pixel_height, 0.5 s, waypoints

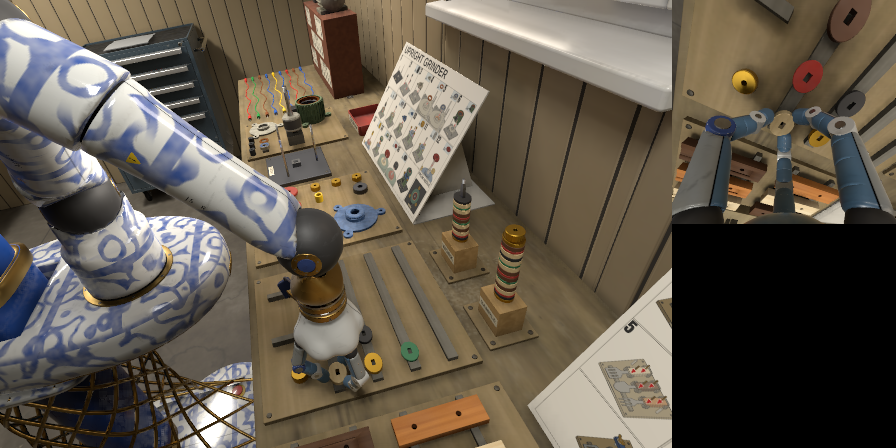R -69 519 320, -1 100 1, 98 1 21, 25, tips 0 -21 146, 17 9 146, -17 10 146. Base. Camera 532, -9 61 79, 99 14 0

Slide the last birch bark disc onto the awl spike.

R356317076500500500485t500509496i489494495m511493495 B500500500
